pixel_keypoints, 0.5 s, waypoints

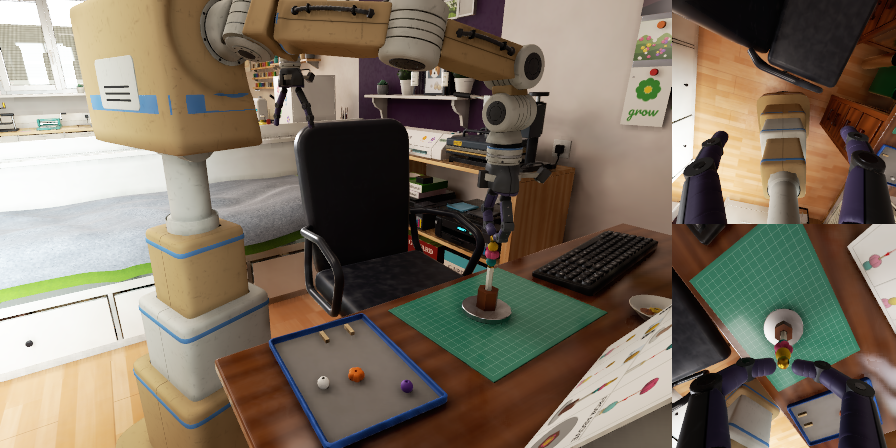R 304 29 773, 2 95 32, -3 33 -95, 15, tips 0 -16 130, 0 16 131. L -125 -297 1175, 2 94 33, 75 20 -63, 126, tips 0 75 146, 0 -74 147. Base. Camera 451, -2 -94 -33

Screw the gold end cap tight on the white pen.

R663430502654519493657524512t500505498i500492497 L454282500474349500440346500
